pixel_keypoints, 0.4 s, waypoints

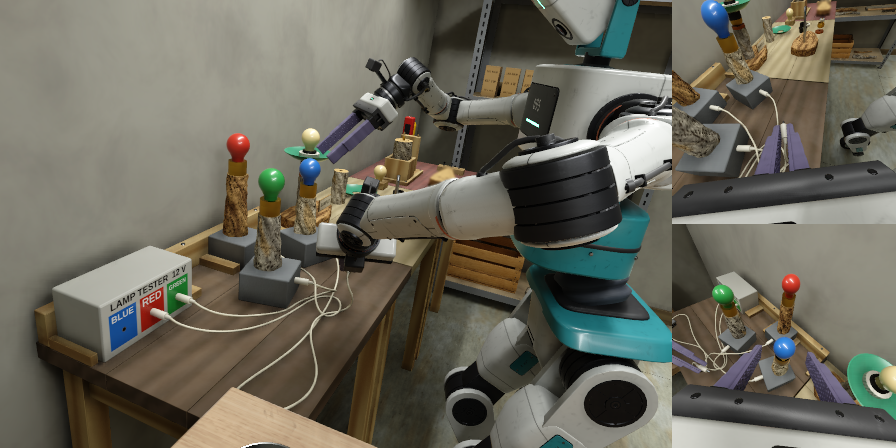R -17 -165 1055, -75 66 4, -28 -37 89, 82. L 26 80 905, -5 33 94, 99 11 1, 11. Base. Camera 1239, 10 -93 -35

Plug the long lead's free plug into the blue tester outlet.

R531338500497399500486384500 L478577381459599390449601380 B500500500
